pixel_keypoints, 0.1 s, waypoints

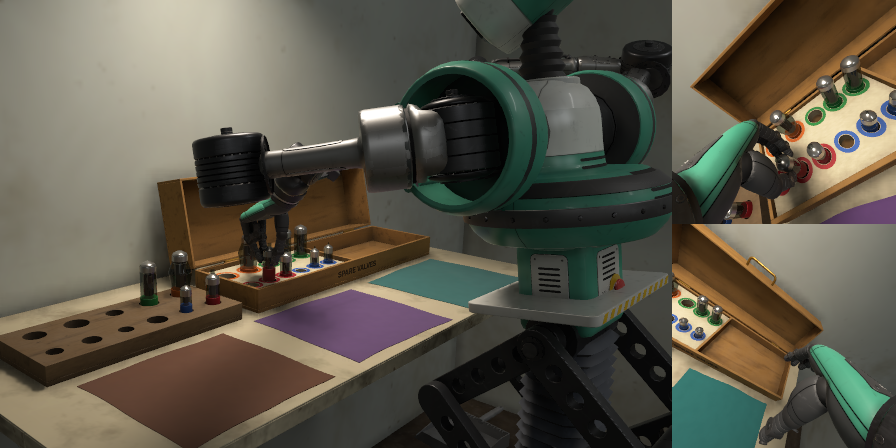R 211 -145 1493, -2 98 21, -73 -16 66, 96, tips 15 -12 123, 21 106 124, 4 106 125, -13 107 122, -28 104 102. L -134 63 1299, -3 98 21, 77 16 -62, 17, tips 15 -28 125, 24 -61 126, 6 -59 125, -10 -44 56, -22 -42 51. Base. Camera 1209, 2 -98 -21

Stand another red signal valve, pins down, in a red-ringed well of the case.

R594324500 L432467503435558506428555499t501490498i499507498m500503499r500500500l501501502 B500500500
